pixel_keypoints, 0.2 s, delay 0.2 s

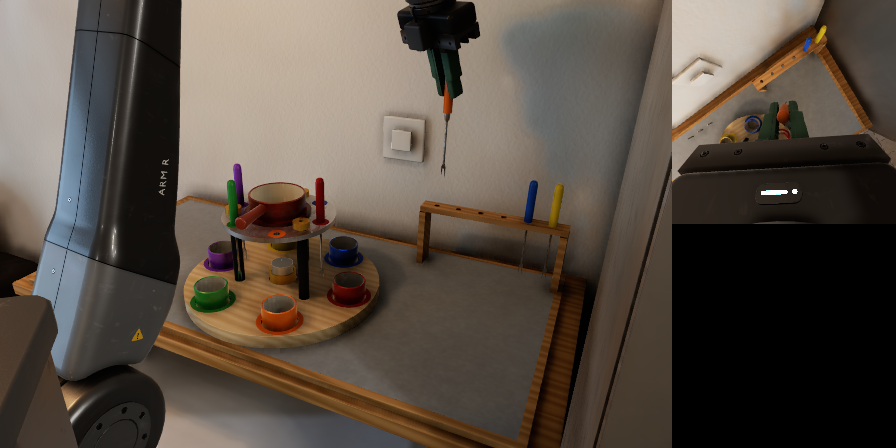R 169 -204 797, 30 77 56, 55 34 -76, 13. Base. Camera 511, -1 -91 -42

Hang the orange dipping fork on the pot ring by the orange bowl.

R530148448545272450557276453 B500500500
